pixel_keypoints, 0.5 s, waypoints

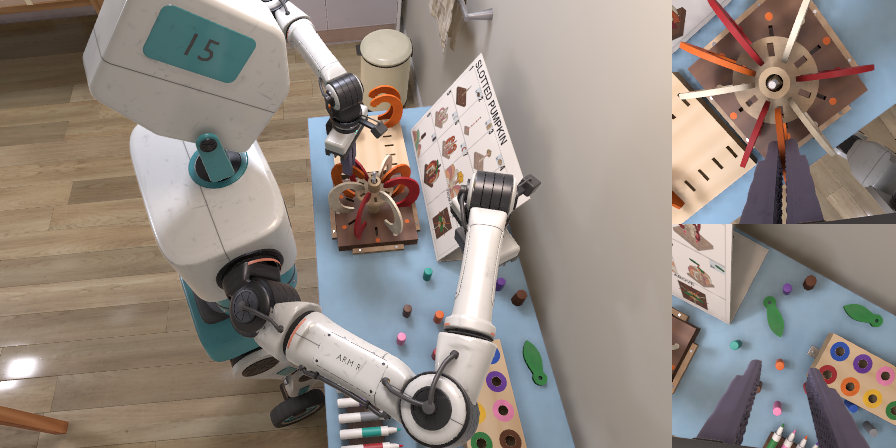R 267 69 903, 18 43 88, 41 78 -47, 47. L 32 -139 1180, 6 49 87, -43 80 -42, 5. Base. Camera 1138, -6 -49 -87

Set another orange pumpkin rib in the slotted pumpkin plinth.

R644514500 L511374507512424508514416505 B499500500
